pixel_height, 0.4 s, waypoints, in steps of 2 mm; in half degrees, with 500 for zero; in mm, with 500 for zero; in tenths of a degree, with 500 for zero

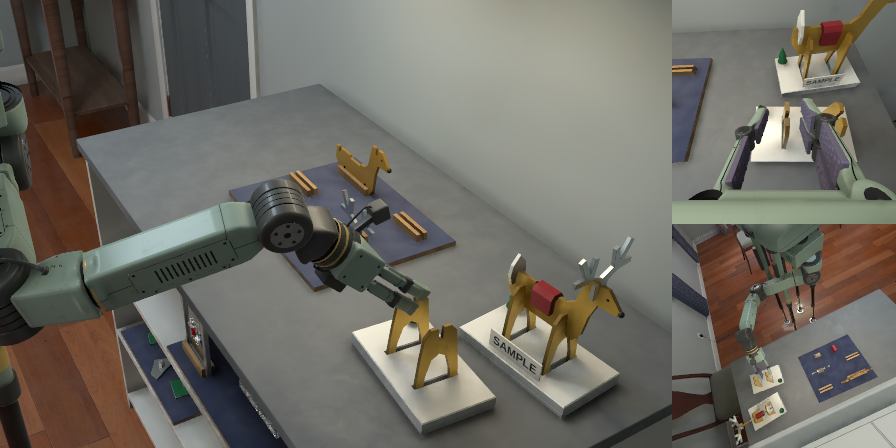R 101 720 942, 66 68 31, 43 -1 -90, 42. Base. Camera 1677, 1 55 84, 100 -1 0

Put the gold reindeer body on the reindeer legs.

R395261495500512500500 B500500500
